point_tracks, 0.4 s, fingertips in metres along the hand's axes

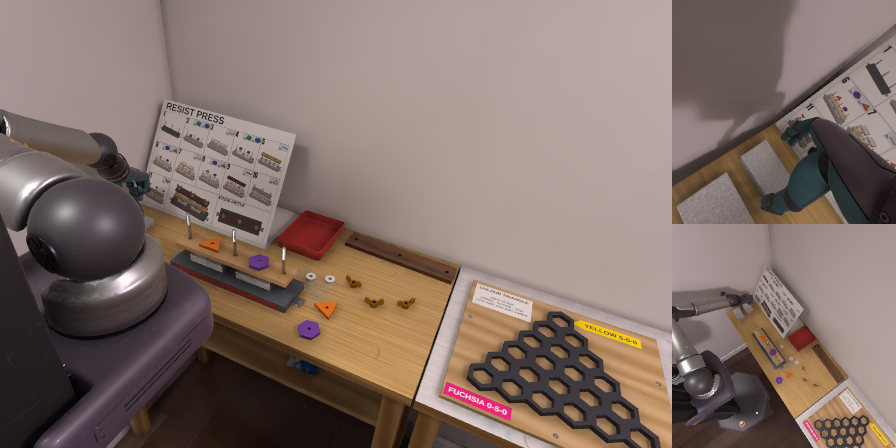R -536 -49 1141, -8 83 56, 1 -56 83, 81, tips 15 -1 124, 23 95 125, 6 95 125, -10 40 66, -22 39 59. Base. Camera 700, 8 -83 -56
0: (119.7, 162.5, 1.075)
1: (120.8, 214.8, 1.099)
2: (136.2, 194.5, 1.183)
3 thumb: (0.015, -0.001, 0.124)
4 index: (0.023, 0.095, 0.125)
5 middle: (0.006, 0.095, 0.125)
6 ring: (-0.010, 0.040, 0.066)
7 little: (-0.022, 0.039, 0.059)
base: (0.000, 0.000, 0.000)

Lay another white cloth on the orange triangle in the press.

0: (120.0, 164.3, 1.077)
1: (121.1, 216.3, 1.103)
2: (136.3, 195.7, 1.186)
6 ring: (-0.010, 0.040, 0.065)
7 little: (-0.021, 0.039, 0.060)
